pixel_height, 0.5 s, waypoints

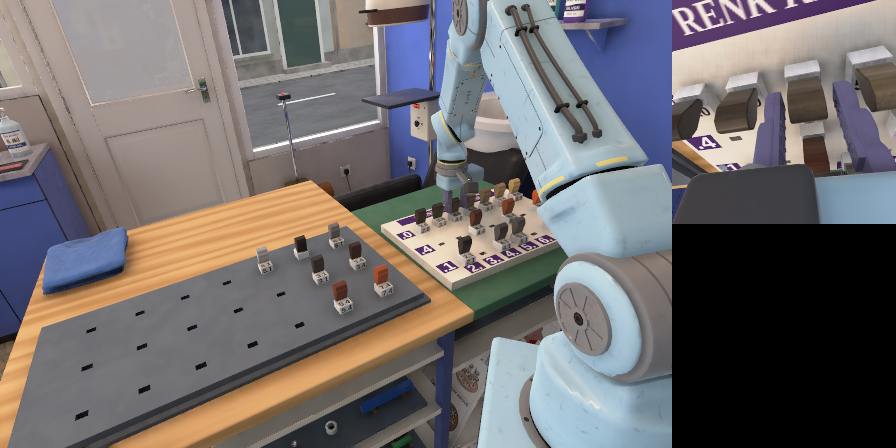R 227 436 831, 0 100 0, 92 0 40, 34. Base. Camera 495, -5 48 88, 99 10 0

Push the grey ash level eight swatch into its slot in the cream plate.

R421189119500500500500 B500500500
